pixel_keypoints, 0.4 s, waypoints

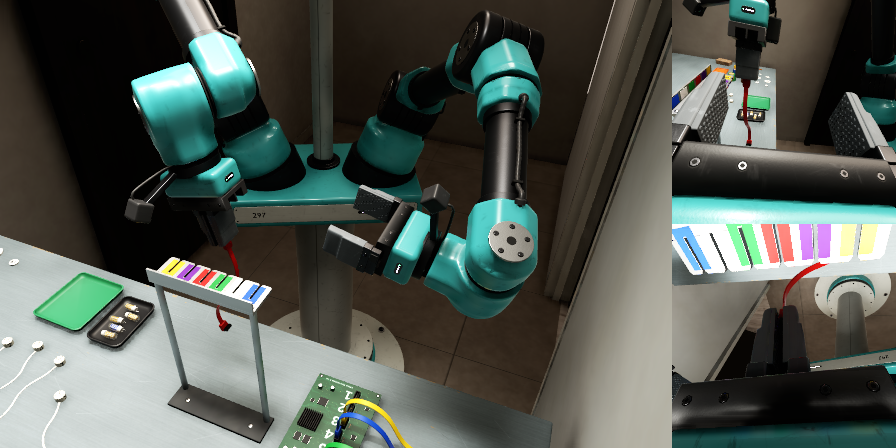R -160 12 754, 23 84 48, -88 -2 47, 4. L 19 -6 716, -89 -41 18, 40 -54 74, 94. Camera 744, 0 -80 -59

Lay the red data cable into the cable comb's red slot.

R372405475391519497380514490 L596548500529460500496527500
